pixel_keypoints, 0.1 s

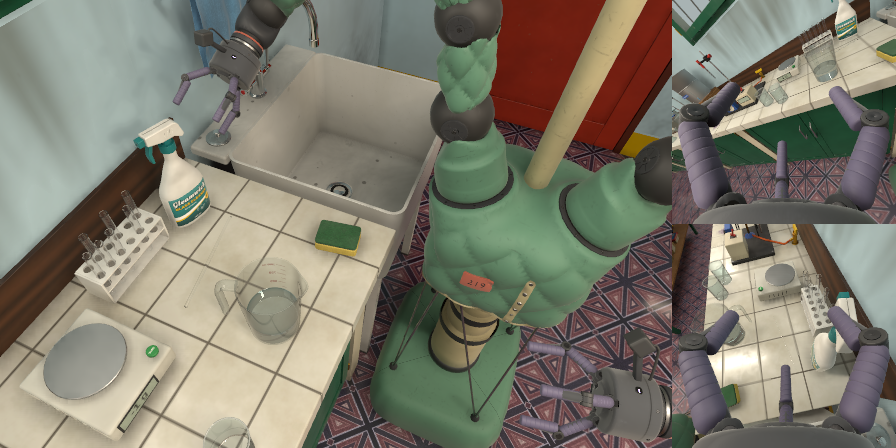R -243 -192 862, -47 88 -9, -87 -48 -11, 102. L 258 215 627, -97 -15 19, 24 -72 65, 102. Camera 865, 1 -62 -78

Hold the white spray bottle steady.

R397248477390357517333300508 L788766499690677499693805499
